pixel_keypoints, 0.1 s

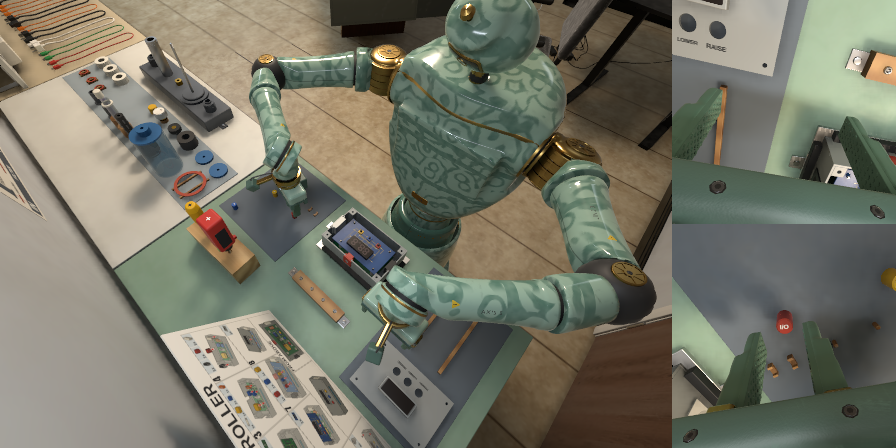R -119 -47 842, -1 51 86, -51 -74 43, 31. L 104 209 629, -1 50 87, -72 -60 34, 96. Base. Camera 1616, 0 -51 -86

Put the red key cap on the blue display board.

R451437512461487511453467510 L570684445535665455581731451 B500500500
